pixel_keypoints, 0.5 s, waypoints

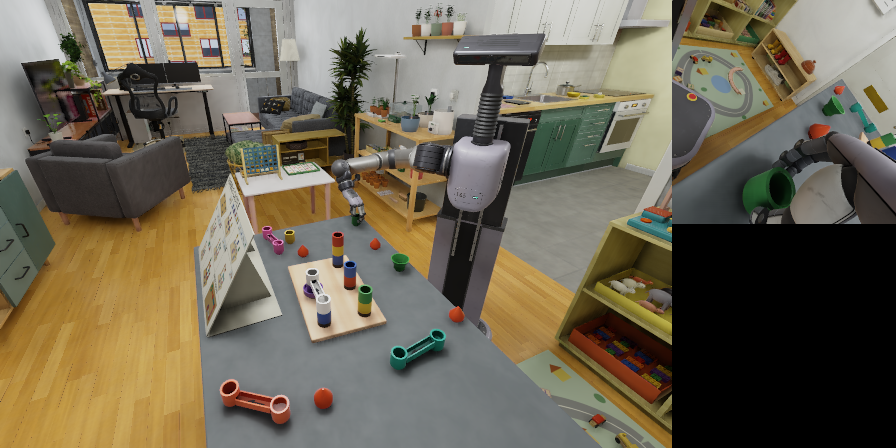R 80 -26 1266, 1 87 49, 53 41 -74, 36, tips 13 15 104, 20 62 105, 5 64 105, -8 34 55. Base. Camera 636, 0 -87 -49

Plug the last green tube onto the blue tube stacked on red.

R520449503516488499522494506t499502500i500498500m500495501r500500500 B500500500
